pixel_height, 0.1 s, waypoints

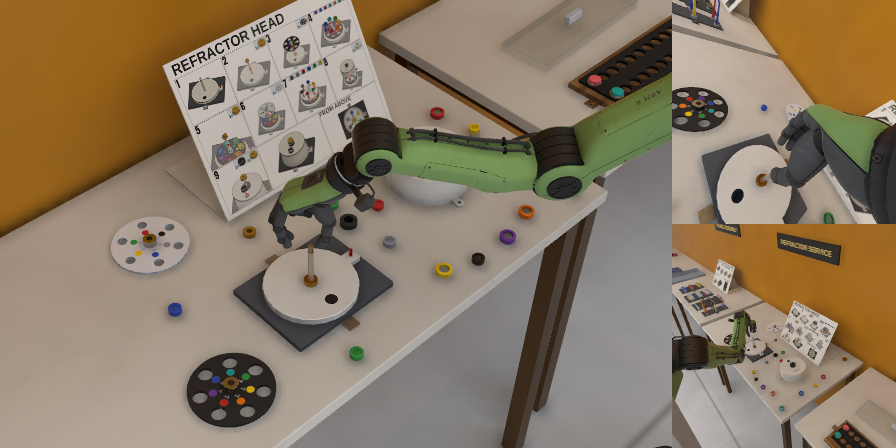R -38 1145 1131, 0 100 0, -98 0 18, 36, tips 15 22 124, 24 73 125, 6 73 125, -10 40 65. Base. Camera 1286, 1 70 71, 100 -1 0

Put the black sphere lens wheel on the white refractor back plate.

R302240141500500500501t500499500i500500500m500499500r500500501 B500500500
